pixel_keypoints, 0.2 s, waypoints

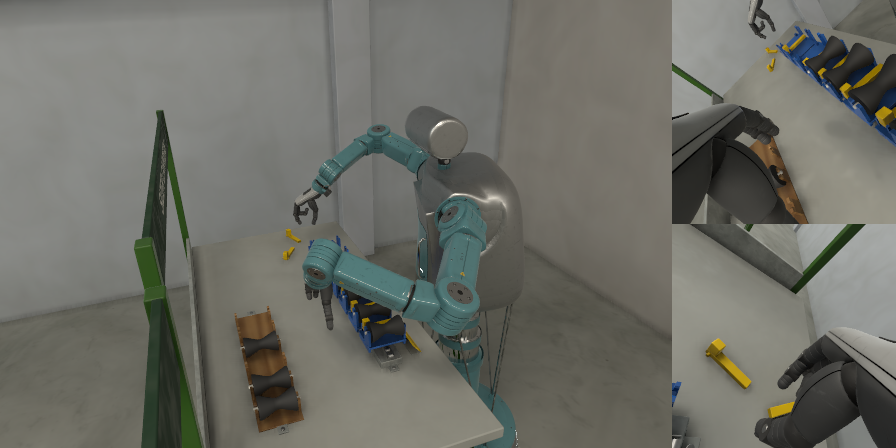R -113 -10 1794, 6 90 42, -99 -1 17, 24, tips 15 20 125, 15 73 125, 6 44 74. L -35 208 1132, 6 91 42, 32 38 -87, 96, tips 15 22 118, 21 -115 119, 5 -115 120. Base. Camera 849, -5 -91 -42

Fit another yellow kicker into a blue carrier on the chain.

R461451519468494518460492520t500503500i500497499m500500501 L481563500t500500500i500500500 B500500500
